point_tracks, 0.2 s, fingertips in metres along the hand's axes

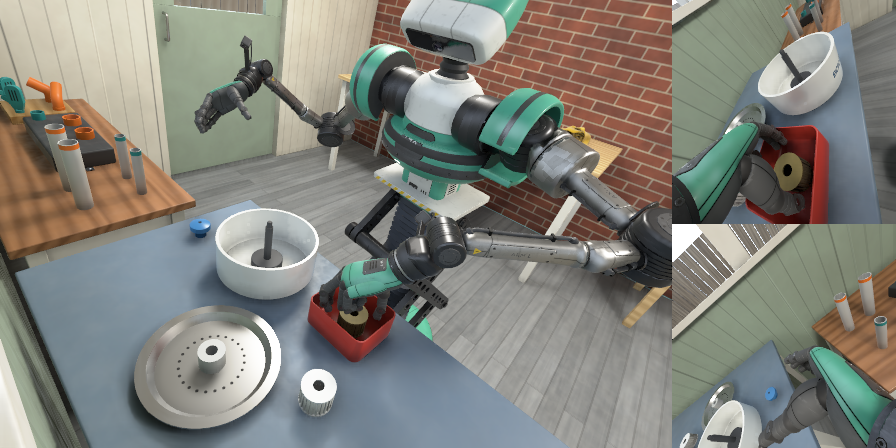R -280 -262 877, 21 84 -49, -98 17 -13, 96, tips 15 -12 123, 21 106 124, 4 106 125, -13 107 122, -28 104 102. L 32 156 650, -17 82 55, 98 21 -3, 76, tips 15 -1 124, 23 -92 125, 7 -92 125, -10 -41 65, -22 -40 57. Camera 533, 16 -82 -55
0: (220.4, 86.4, 0.936)
1: (246.1, 114.8, 0.884)
2: (198.8, 120.8, 0.870)
3 thumb: (0.015, -0.012, 0.123)
4 index: (0.021, 0.106, 0.124)
5 middle: (0.004, 0.106, 0.125)
6 ring: (-0.013, 0.107, 0.122)
7 little: (-0.028, 0.104, 0.102)
10: (366.3, 257.5, 0.584)
11: (377.7, 312.9, 0.649)
12: (327.2, 301.4, 0.652)
13 thumb: (0.015, -0.001, 0.124)
14 index: (0.023, -0.092, 0.125)
15 middle: (0.007, -0.092, 0.125)
16 ring: (-0.010, -0.041, 0.065)
17 little: (-0.022, -0.040, 0.057)

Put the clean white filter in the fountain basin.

0: (220.4, 86.4, 0.937)
1: (246.1, 114.8, 0.885)
2: (198.8, 120.8, 0.870)
10: (369.6, 245.8, 0.568)
11: (381.6, 303.8, 0.633)
12: (328.5, 291.9, 0.635)
13 thumb: (0.015, 0.000, 0.124)
14 index: (0.023, -0.093, 0.126)
15 middle: (0.007, -0.093, 0.125)
17 little: (-0.021, -0.040, 0.059)
